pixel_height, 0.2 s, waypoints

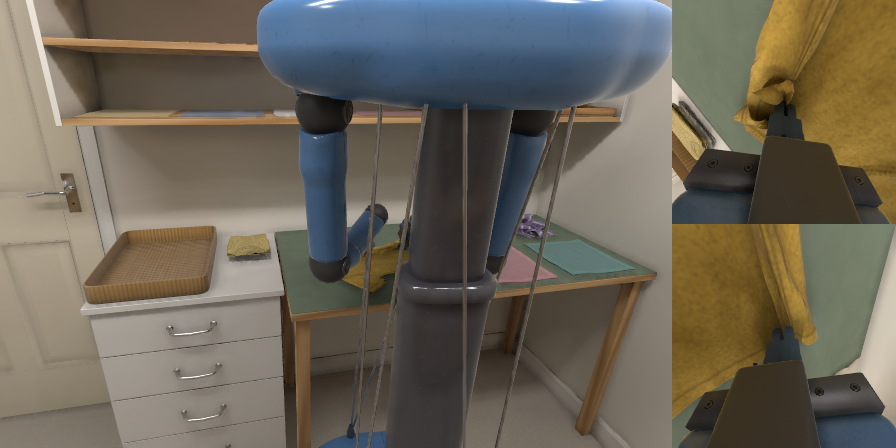R 261 593 1309, -20 82 53, -29 -57 77, 3. L 58 592 1212, -34 85 41, 54 53 -66, 2. Base. Camera 620, 1 36 93, 100 -2 0

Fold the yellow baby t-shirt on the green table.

R401245029500500500512 L348255030500500500512 B500500500
